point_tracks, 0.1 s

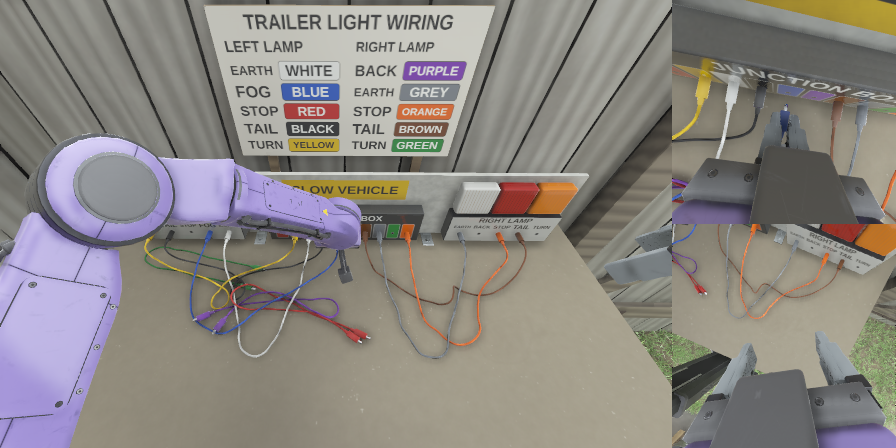R 409 44 398, -21 41 89, 84 -39 37, 80. L 3 47 726, 0 23 97, 100 1 0, 11. Base. Head 0 46. Camera 621, 0 -69 -72
0: (772.3, 218.2, 0.292)
1: (619.2, 272.5, 0.380)
2: (653.0, 240.5, 0.417)
10: (336.6, 232.7, 0.609)
11: (342.8, 242.3, 0.726)
12: (330.0, 242.2, 0.726)
base: (0.000, 0.000, 0.000)
head: (0.008, 0.809)

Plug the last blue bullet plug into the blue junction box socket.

0: (772.1, 218.1, 0.292)
1: (619.0, 272.4, 0.380)
2: (652.9, 240.5, 0.417)
10: (336.6, 232.7, 0.609)
11: (340.4, 242.3, 0.726)
12: (332.3, 242.2, 0.726)
